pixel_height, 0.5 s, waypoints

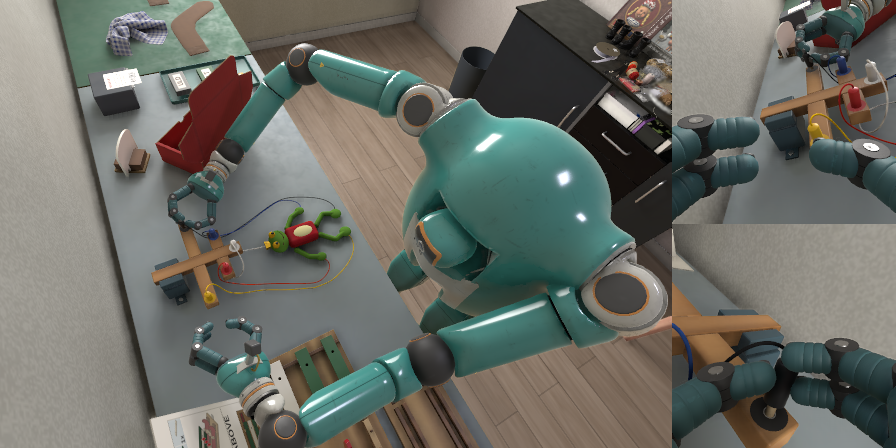R -287 765 455, -35 9 -93, -85 -44 28, 5, tips 0 -13 130, 12 7 130, -12 11 133. L -148 689 197, -58 23 78, 78 43 45, 26, tips 0 22 129, 12 -21 130, -12 -21 130. Base. Camera 865, 9 84 53, 99 -11 0

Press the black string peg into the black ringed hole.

R182222097500500500495t500503498i500499499m500495498 L216323177500500500499t500499500i500499500m500499500 B500500500
